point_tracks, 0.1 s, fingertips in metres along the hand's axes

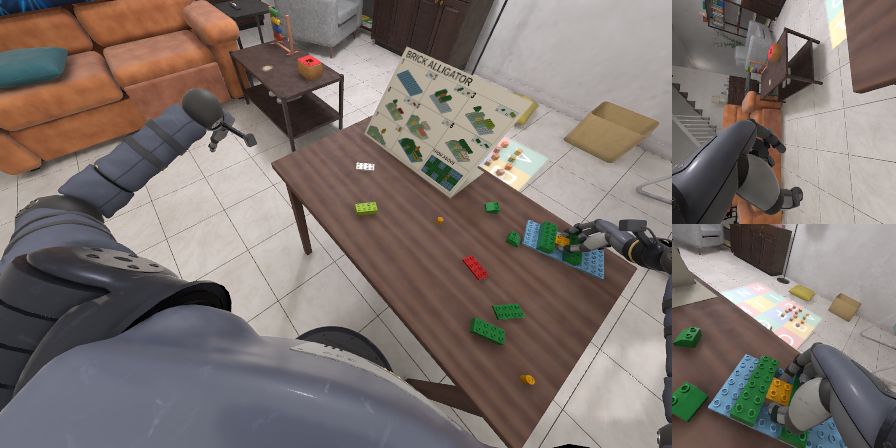R 627 47 616, -28 32 90, 55 -72 42, 19, tips 15 23 124, 15 69 125, 6 45 62, -10 43 56, -22 42 51. L -350 -248 668, -56 35 75, -19 83 -53, 34, tips 15 -13 124, 15 -80 125, 6 -44 74, -10 -40 66, -21 -39 59. Base. Camera 572, 0 -54 -84
0: (627.1, 226.9, 0.507)
1: (562.3, 245.5, 0.607)
2: (564.0, 234.8, 0.624)
3 thumb: (0.015, 0.023, 0.124)
4 index: (0.015, 0.069, 0.125)
5 middle: (0.006, 0.045, 0.062)
6 ring: (-0.010, 0.043, 0.056)
7 little: (-0.022, 0.042, 0.051)
10: (225.6, 110.7, 0.578)
11: (213.3, 145.6, 0.653)
12: (221.8, 134.2, 0.682)
13 thumb: (0.015, -0.013, 0.124)
14 index: (0.015, -0.080, 0.125)
15 middle: (0.006, -0.044, 0.074)
16 ring: (-0.010, -0.040, 0.066)
17 little: (-0.021, -0.039, 0.059)
base: (0.000, 0.000, 0.000)

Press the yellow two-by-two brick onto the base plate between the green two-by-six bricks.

0: (632.8, 221.6, 0.495)
1: (565.4, 243.0, 0.592)
2: (567.3, 228.9, 0.614)
3 thumb: (0.015, 0.013, 0.124)
4 index: (0.015, 0.079, 0.125)
5 middle: (0.006, 0.044, 0.067)
6 ring: (-0.010, 0.041, 0.058)
7 little: (-0.021, 0.040, 0.054)
10: (225.3, 110.6, 0.577)
11: (213.0, 145.5, 0.653)
12: (221.5, 134.2, 0.682)
15 middle: (0.007, -0.044, 0.074)
17 little: (-0.022, -0.039, 0.060)
